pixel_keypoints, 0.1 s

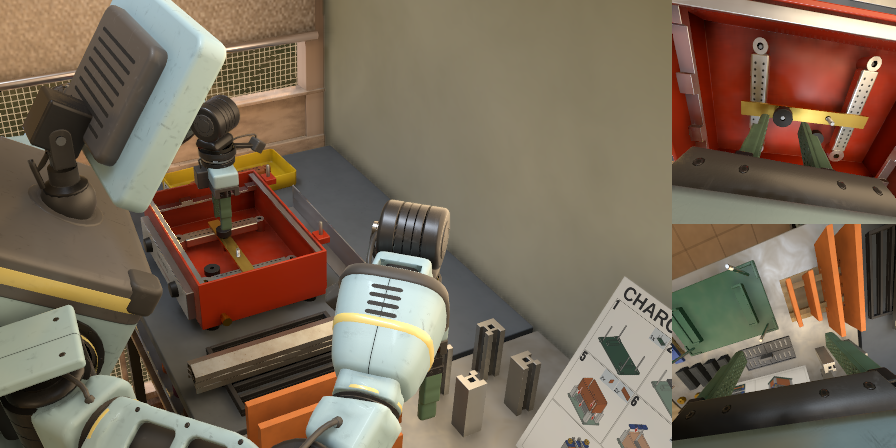R 85 188 1029, 0 85 53, -37 -49 79, 110. L -220 -14 1619, 0 85 52, 37 49 -79, 41. Base. Camera 943, 0 -85 -53

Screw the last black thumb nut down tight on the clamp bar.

R572609500 L381401494394494497377475492 B500500500
